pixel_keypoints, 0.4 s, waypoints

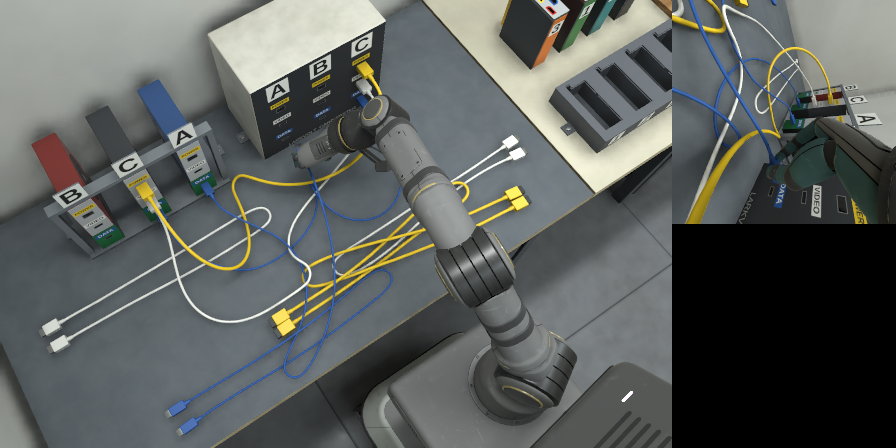R -59 -125 1184, -26 -5 96, -89 40 -22, 3, tips 14 28 104, 13 50 106, 6 38 53. Base. Camera 1127, 0 -38 -92

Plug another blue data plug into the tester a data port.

R479389537465394532458400533t501521491i504477489m500500500 B500500500
